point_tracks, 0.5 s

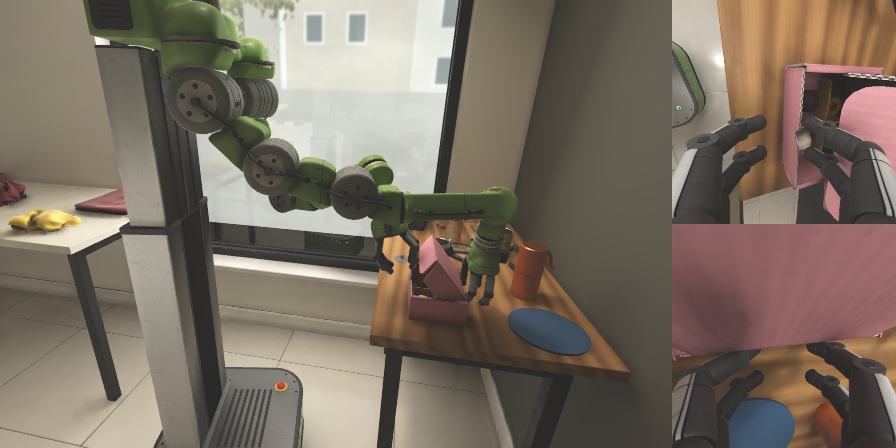R 347 169 865, 2 82 57, 17 -56 81, 46, tips 19 -31 146, 18 31 147, -18 31 146, -18 -31 147. L 170 106 907, 30 91 28, 94 -23 -27, 38, tips 18 28 146, 18 -26 146, -18 -26 147, -18 31 146. Base. Camera 1308, 3 -93 -35
0: (482.6, 253.3, 0.796)
1: (473.9, 299.5, 0.838)
2: (470.0, 280.6, 0.891)
3: (0.019, -0.031, 0.146)
4: (0.018, 0.031, 0.147)
5: (-0.018, 0.031, 0.146)
6: (-0.018, -0.031, 0.147)
10: (387.2, 221.8, 0.874)
11: (409.7, 260.9, 0.900)
12: (388.3, 265.1, 0.915)
13: (0.018, 0.028, 0.146)
14: (0.018, -0.026, 0.146)
15: (-0.018, -0.026, 0.147)
16: (-0.018, 0.031, 0.146)
base: (0.000, 0.000, 0.000)

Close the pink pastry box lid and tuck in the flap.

0: (482.1, 253.2, 0.797)
1: (473.5, 299.4, 0.839)
2: (469.6, 280.6, 0.892)
4: (0.018, 0.032, 0.146)
10: (377.2, 195.0, 0.857)
11: (397.2, 237.8, 0.885)
12: (370.5, 240.3, 0.902)
13: (0.018, 0.033, 0.146)
14: (0.018, -0.033, 0.146)
15: (-0.018, -0.033, 0.146)
16: (-0.018, 0.034, 0.147)
